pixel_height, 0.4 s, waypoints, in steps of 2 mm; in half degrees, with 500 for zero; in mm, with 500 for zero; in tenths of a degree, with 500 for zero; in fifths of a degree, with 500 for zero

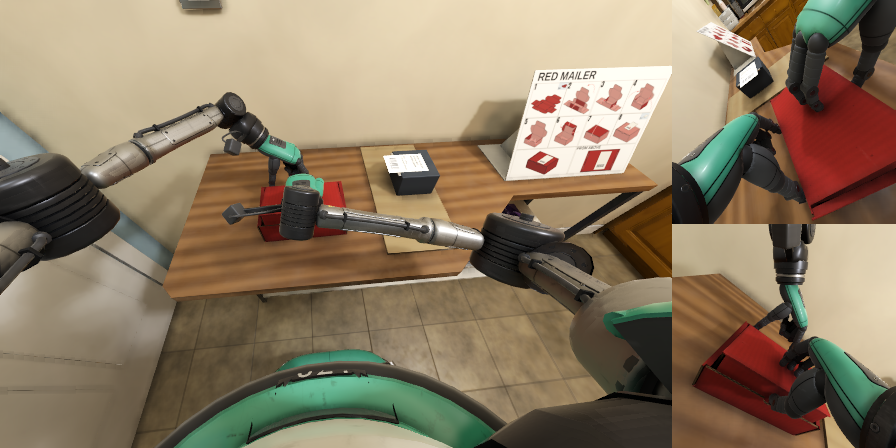R -80 411 344, -2 97 24, -10 -24 96, 47, tips 15 17 124, 21 78 126, 4 81 125, -12 74 122, -27 75 109. L -121 441 456, 1 100 -7, -99 1 -11, 65, tips 15 7 124, 15 -101 125, 6 -44 74, -10 -40 66, -21 -39 60. Base. Head -6 49. Camera 1328, 1 81 59, 100 -1 0

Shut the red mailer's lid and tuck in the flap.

R300208457496500499482t500505500i500495499m500494499r500498499l500499500 L290183443500500500501t500500500i501500500m500501500r499500500l500500501
